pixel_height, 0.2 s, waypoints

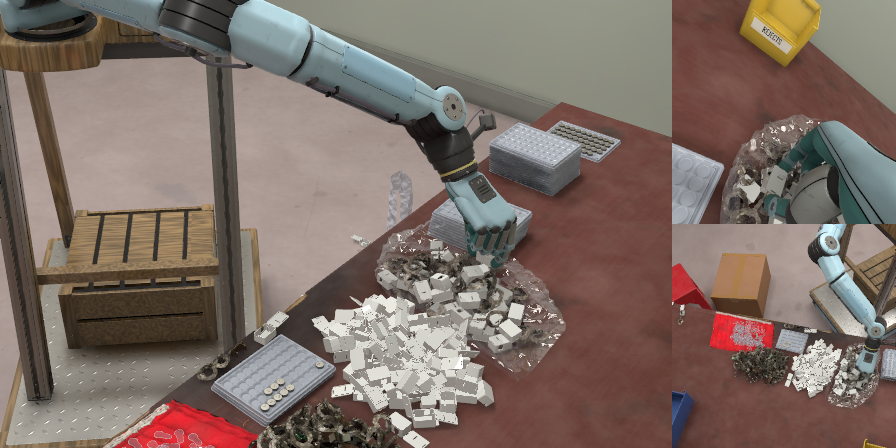R 247 846 1169, 0 100 1, 70 0 -71, 14, tips 15 26 124, 15 65 125, 7 45 63, -10 43 56, -22 42 51. Camera 901, 1 56 83, 100 -1 0

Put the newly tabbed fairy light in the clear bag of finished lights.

R486255053500500500486t501511497i501490497m500500500r500500500l500500500
